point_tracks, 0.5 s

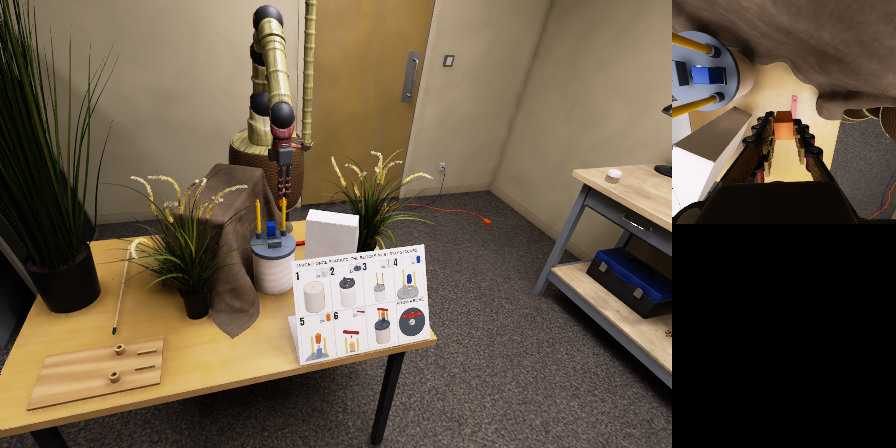R -194 -118 1389, -7 84 54, -39 -52 76, 25. Base. Camera 943, 7 -84 -54
0: (281.2, 159.7, 1.324)
1: (283.2, 193.3, 1.372)
2: (279.6, 187.6, 1.406)
base: (0.000, 0.000, 0.000)

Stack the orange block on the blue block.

0: (269.0, 160.8, 1.205)
1: (270.6, 196.8, 1.256)
2: (268.6, 191.9, 1.283)
